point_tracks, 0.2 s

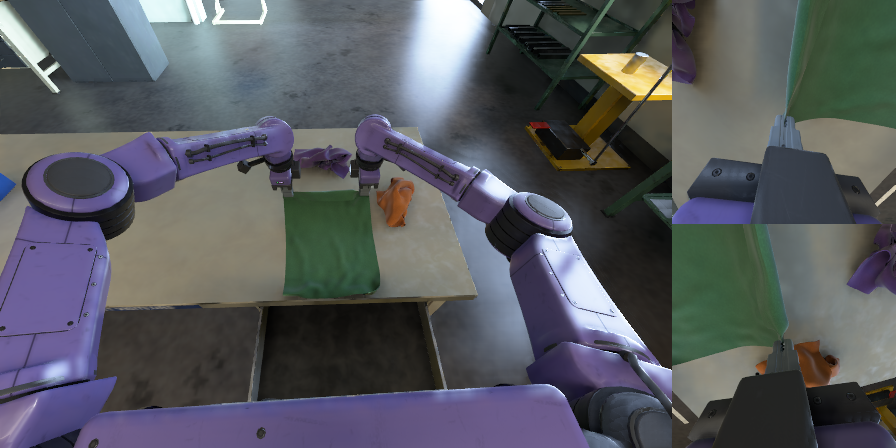R 83 -99 750, 0 47 89, -2 -89 46, 3. L -139 -94 745, -1 46 89, 3 89 -46, 3. Base. Head -3 54. Camera 1476, 0 -58 -81
0: (368.0, 161.5, 0.644)
1: (363.5, 192.5, 0.745)
2: (363.0, 186.1, 0.755)
10: (279.5, 162.9, 0.639)
11: (286.8, 193.8, 0.740)
12: (287.3, 187.4, 0.751)
base: (0.000, 0.000, 0.000)
head: (-0.053, 0.949)

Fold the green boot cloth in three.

0: (367.9, 161.6, 0.648)
1: (363.3, 191.9, 0.750)
2: (362.8, 186.3, 0.759)
10: (279.7, 163.1, 0.643)
11: (287.0, 193.6, 0.745)
12: (287.4, 187.3, 0.755)
